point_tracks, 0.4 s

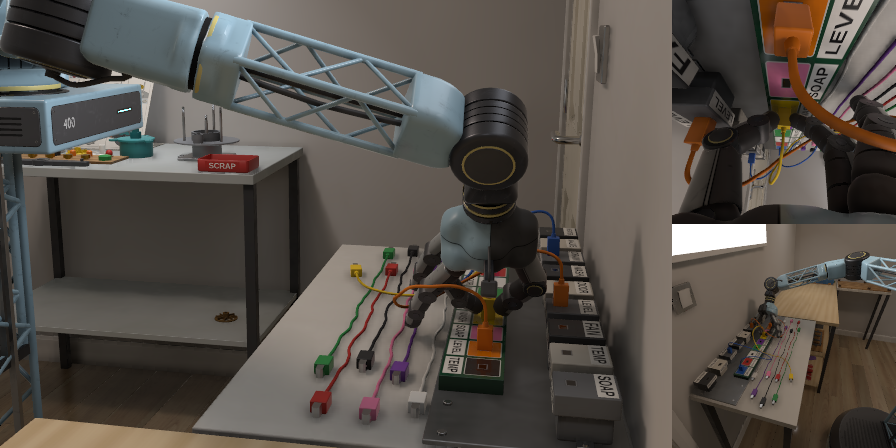R 196 100 1112, 13 68 72, -98 -4 21, 10, tips 0 -18 174, 30 95 176, 0 16 177, -30 95 176. Base. Camera 394, 0 -97 -22
0: (488.0, 237.9, 1.026)
1: (499.8, 301.2, 1.109)
2: (475.8, 299.8, 1.115)
3: (0.000, -0.018, 0.174)
4: (0.030, 0.095, 0.176)
5: (0.000, 0.016, 0.177)
6: (-0.030, 0.095, 0.176)
base: (0.000, 0.000, 0.000)

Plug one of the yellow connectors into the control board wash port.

0: (488.2, 237.2, 1.026)
1: (495.6, 300.5, 1.110)
2: (479.8, 299.6, 1.114)
3: (0.000, 0.011, 0.159)
5: (0.000, -0.029, 0.149)
6: (-0.030, 0.096, 0.176)
